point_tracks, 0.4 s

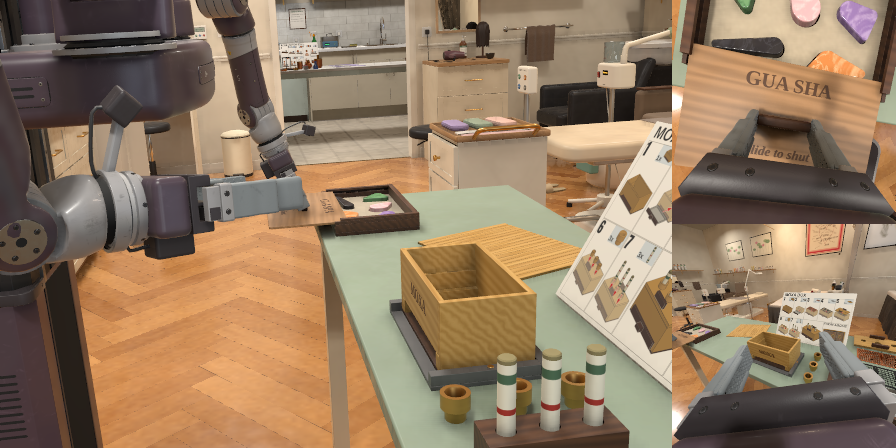R -73 -30 680, 81 -13 58, 59 6 -81, 94. L -80 -55 1617, 42 86 30, 13 27 -96, 69. Base. Camera 430, -5 -96 -27
0: (137.4, 206.3, 0.611)
1: (230.9, 190.0, 0.726)
2: (291.0, 192.6, 0.634)
10: (276.0, 151.7, 1.581)
11: (301.2, 203.4, 1.574)
12: (298.0, 194.1, 1.659)
base: (0.000, 0.000, 0.000)

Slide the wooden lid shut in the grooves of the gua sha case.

0: (137.0, 206.7, 0.611)
1: (230.7, 190.2, 0.726)
2: (290.8, 192.9, 0.634)
10: (294.6, 150.0, 1.586)
11: (319.8, 200.8, 1.583)
12: (316.2, 192.7, 1.659)
